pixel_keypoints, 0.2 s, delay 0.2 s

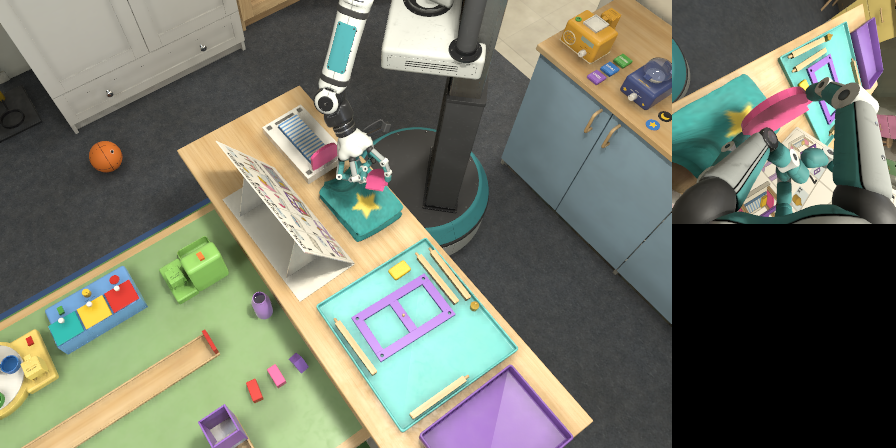R 96 -123 1589, 45 79 41, -74 59 -34, 39, tips 0 28 101, 51 -17 147, 16 22 108, -16 22 108, -52 -16 147. Base. Camera 1518, -3 -48 -87

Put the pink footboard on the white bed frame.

R502348524530396516513412526t500500500i486501498m500500500r500499501l513501499 B500500500
